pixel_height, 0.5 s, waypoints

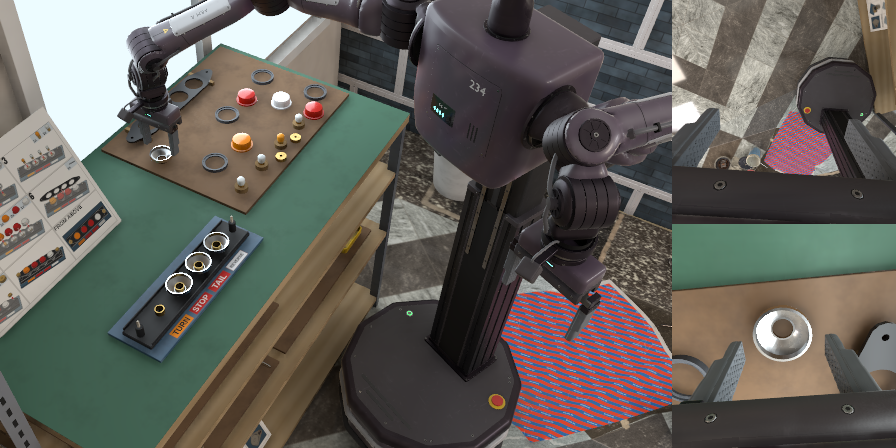R -358 1193 1337, 1 100 0, -88 1 47, 70. L 336 838 631, 0 100 0, -61 0 79, 110. Base. Camera 1247, 4 74 68, 100 -5 0

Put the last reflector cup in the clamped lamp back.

R160144051500500501500 L540303409500500500500 B500500500
